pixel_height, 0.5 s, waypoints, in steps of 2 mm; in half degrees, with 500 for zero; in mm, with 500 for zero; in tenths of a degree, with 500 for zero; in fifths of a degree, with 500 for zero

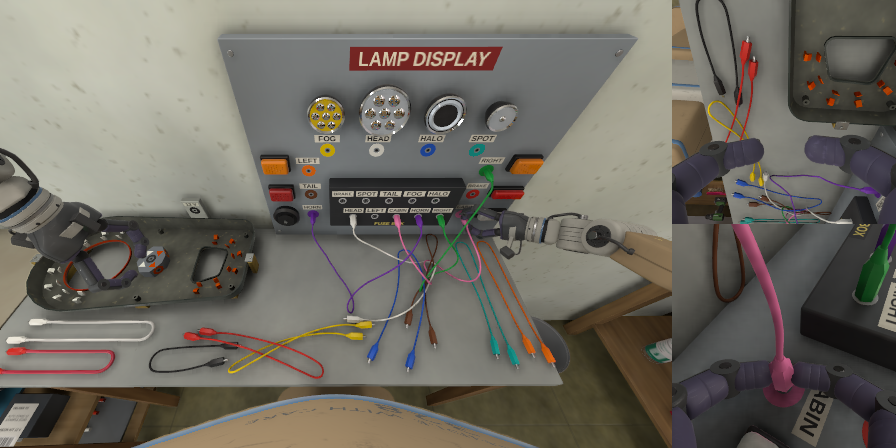R 341 527 450, -72 42 55, -45 -89 8, 9, tips 0 -14 129, 0 11 130. L -350 400 231, 30 95 3, -12 0 99, 26, tips 0 22 130, 0 -21 130. Base. Head 0 50. Camera 1470, 0 77 64, 100 0 0

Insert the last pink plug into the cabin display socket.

R459214473500500500491t500518488i500473479 L140266535500500500499t500500500i500500500 B500500500
